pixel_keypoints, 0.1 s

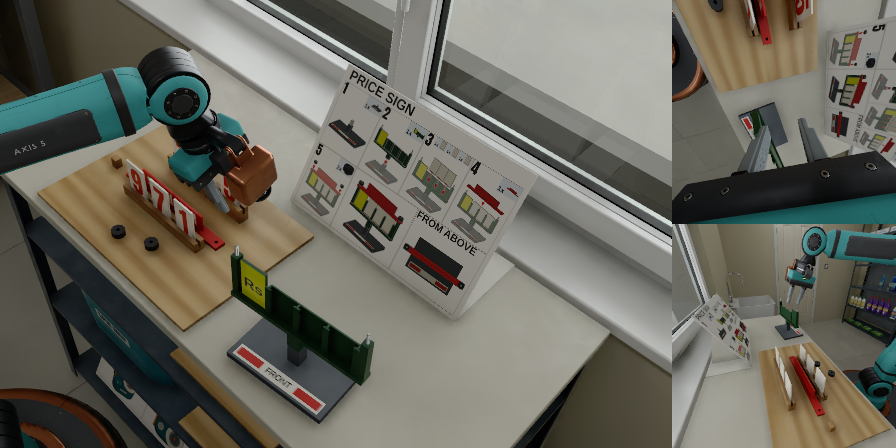R -162 -47 1174, 25 61 75, 63 -69 35, 39. Camera 1954, 6 -68 -73

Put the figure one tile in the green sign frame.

R346355536360448537386413536
